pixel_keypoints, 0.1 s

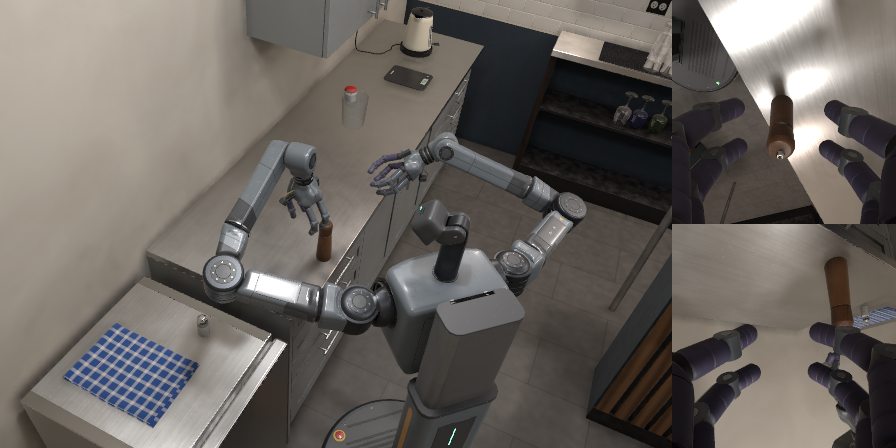R 140 -149 2050, -85 42 32, 7 69 -72, 49, tips 22 -34 176, 22 34 176, -22 34 176, -22 -34 176. L -92 -16 1915, 3 66 75, -64 -56 53, 75, tips 22 47 176, 22 -47 176, -22 -47 176, -22 47 176. Camera 2449, 7 -72 -69

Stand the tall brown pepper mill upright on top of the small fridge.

R570411500538424502540445498t500500500i500500500m500500500r500500500 L483443517473470515493498513t500500500i500500500m500500500r500501500
